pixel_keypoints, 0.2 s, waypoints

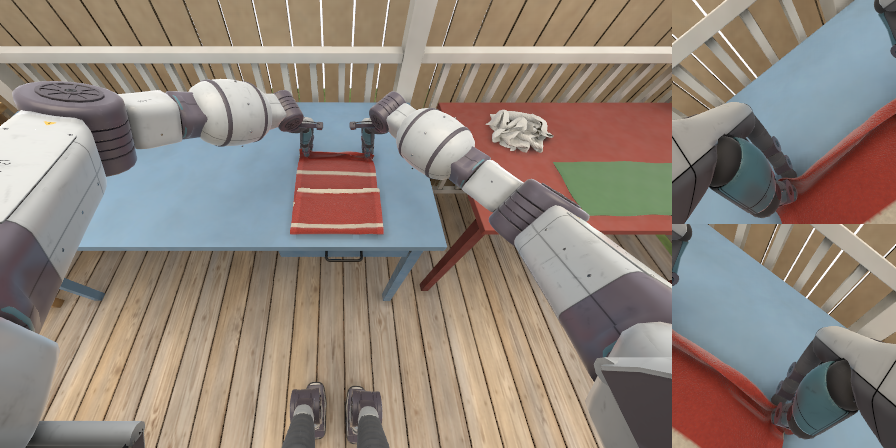R 118 -278 956, 0 58 82, -7 -81 58, 0, tips 22 46 154, 30 64 155, 5 59 154. L -110 -283 961, -1 58 82, -13 81 -57, 0, tips 22 -45 153, 30 -64 155, 3 -60 154. Base. Head 0 58. Camera 1504, 0 -53 -85

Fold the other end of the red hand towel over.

R534344467531390472531385472t504538483i498473487m502491495 L466342467469389472470384472t504463483i498525488m503511494 B500500500 E500500
